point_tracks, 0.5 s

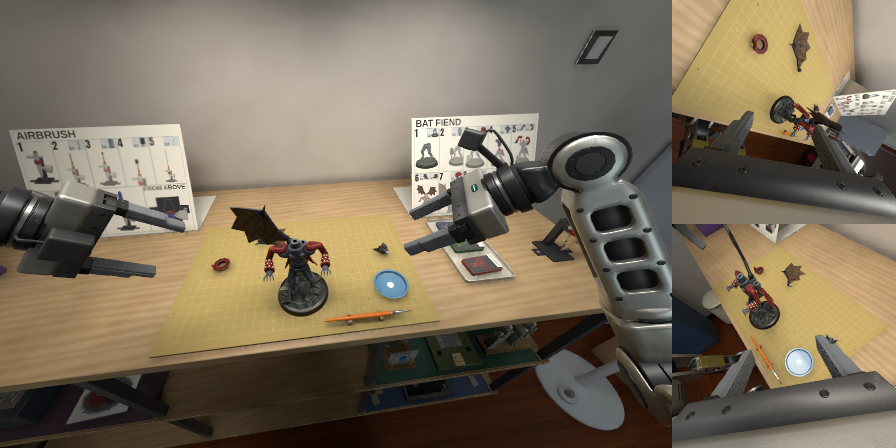R 138 8 386, -67 39 63, 33 -61 72, 85. L -278 39 355, 57 32 76, 60 -79 -12, 82. Base. Head 0 40. Camera 453, 0 -76 -64
0: (492.3, 195.1, 0.310)
1: (412.5, 248.9, 0.348)
2: (416.8, 210.5, 0.424)
10: (41.2, 223.7, 0.264)
11: (176.2, 222.0, 0.349)
12: (143.6, 271.9, 0.361)
base: (0.000, 0.000, 0.000)
head: (0.001, 0.701)

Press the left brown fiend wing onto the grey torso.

0: (492.1, 195.1, 0.311)
1: (412.4, 248.8, 0.349)
2: (416.7, 210.6, 0.425)
10: (147.0, 199.6, 0.363)
11: (221.2, 215.4, 0.475)
12: (184.4, 253.9, 0.447)
